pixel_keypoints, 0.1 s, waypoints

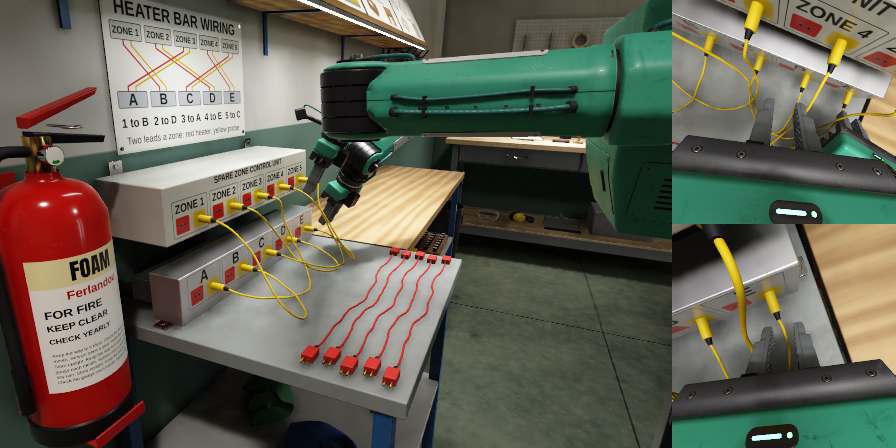R -26 -15 1189, -44 73 52, 55 -24 80, 23. L -60 -86 1023, -44 82 35, 20 -29 93, 23. Base. Camera 424, 3 -95 -30

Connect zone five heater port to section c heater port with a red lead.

R523431469500484486512480479 L510389423483461412484469408 B500500500
